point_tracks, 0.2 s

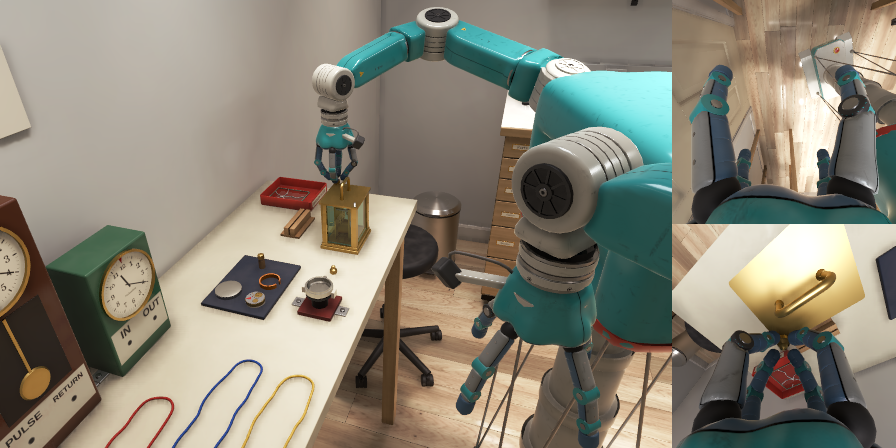R 0 -113 1095, 3 86 51, -98 -6 16, 17, tips 0 -16 123, 15 0 123, 0 15 122, -16 0 123. L 188 150 462, 4 86 51, -40 -45 80, 126, tips 0 73 123, 73 0 123, 0 -73 123, -73 0 123. Base. Camera 604, -3 -86 -51
0: (333.6, 124.4, 1.034)
1: (343.1, 174.7, 1.092)
2: (327.3, 174.0, 1.098)
3: (0.000, -0.016, 0.123)
4: (0.015, 0.000, 0.123)
5: (0.000, 0.015, 0.122)
6: (-0.016, 0.000, 0.123)
10: (550.1, 277.6, 0.401)
11: (478.5, 328.4, 0.520)
12: (587.6, 436.1, 0.404)
13: (0.000, 0.073, 0.123)
14: (0.073, 0.000, 0.123)
15: (0.000, -0.073, 0.123)
16: (-0.073, 0.000, 0.123)
base: (0.000, 0.000, 0.000)

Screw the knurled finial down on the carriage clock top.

0: (334.0, 125.6, 1.036)
1: (343.2, 174.1, 1.101)
2: (328.0, 176.7, 1.091)
5: (0.000, 0.015, 0.123)
6: (-0.015, 0.000, 0.123)
10: (550.7, 277.3, 0.401)
11: (478.9, 328.2, 0.520)
12: (588.2, 436.0, 0.404)
